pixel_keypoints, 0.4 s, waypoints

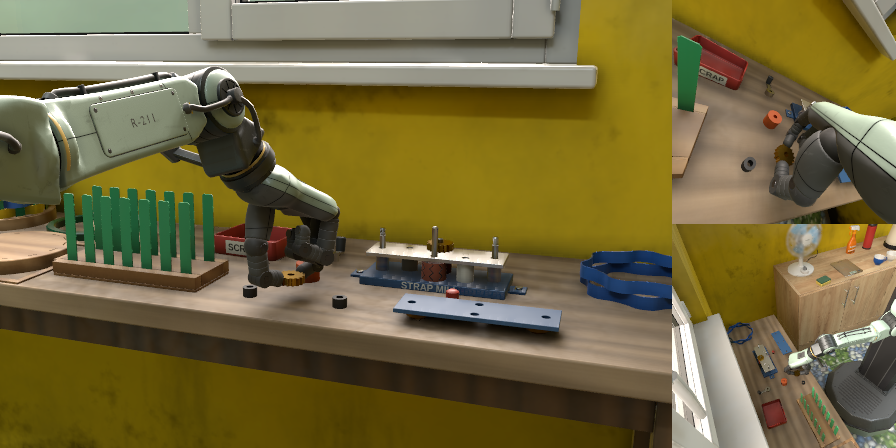R -54 75 923, 2 97 24, 75 -18 64, 14, tips 22 33 129, 25 78 131, 8 54 76, -13 51 67. Camera 304, 0 -97 -23

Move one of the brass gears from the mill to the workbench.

R440469500438612505450606497t502517492i501482491m500500500r500500500
